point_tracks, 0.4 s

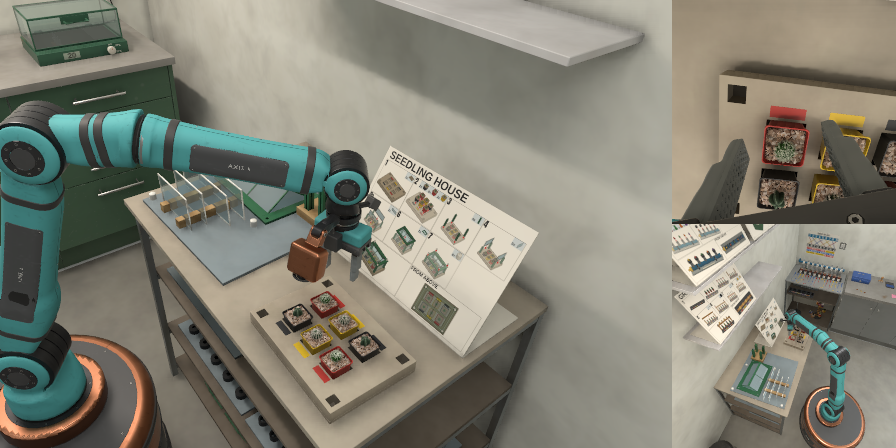R 9 94 1116, -4 81 59, 83 36 -43, 59. Base. Camera 865, 4 -80 -60
0: (342.2, 221.5, 1.045)
1: (324.0, 259.9, 1.133)
2: (355.0, 274.6, 1.099)
base: (0.000, 0.000, 0.000)

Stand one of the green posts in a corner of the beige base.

0: (337.1, 195.2, 1.098)
1: (317.7, 236.8, 1.177)
2: (352.1, 243.3, 1.163)
